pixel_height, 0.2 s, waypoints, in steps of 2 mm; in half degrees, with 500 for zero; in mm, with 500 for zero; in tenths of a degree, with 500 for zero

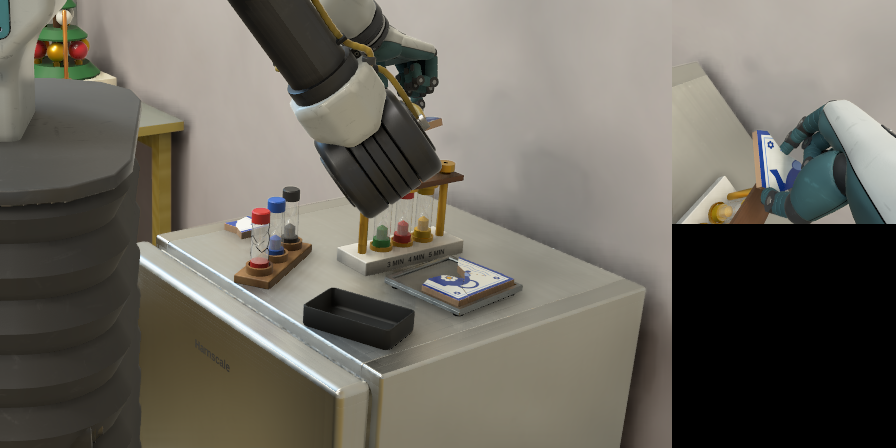R 112 349 1364, 32 95 -1, 56 -18 81, 23, tips 15 20 124, 15 72 125, 6 45 63, -10 43 56, -22 42 51. Base. Camera 1251, 2 34 94, 100 -5 0

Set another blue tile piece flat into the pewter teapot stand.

R433127453497533491485t500512498i501488498m500500500r500499500l501500500 B500500500
